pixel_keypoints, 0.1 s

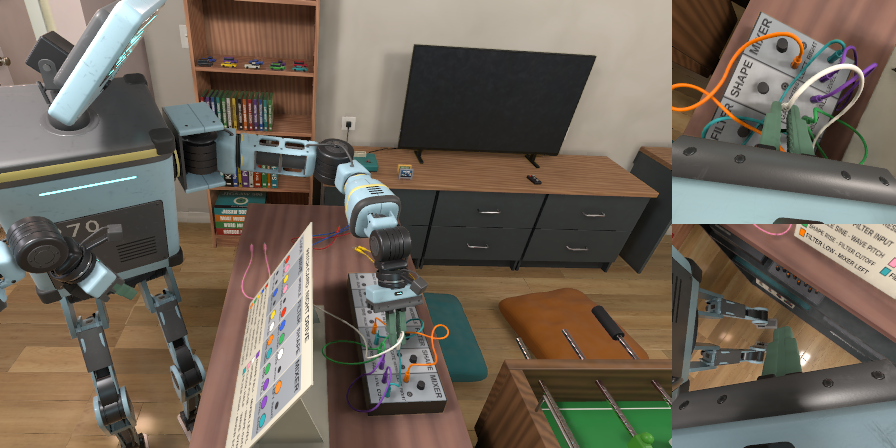R -415 137 823, 28 50 82, 77 39 -50, 0. L 132 248 891, 9 99 10, -95 11 -28, 9. Base. Camera 781, 7 -83 -55

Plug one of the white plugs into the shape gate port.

R246563500289596502297605498 L556589501556671503564668500 B500500500
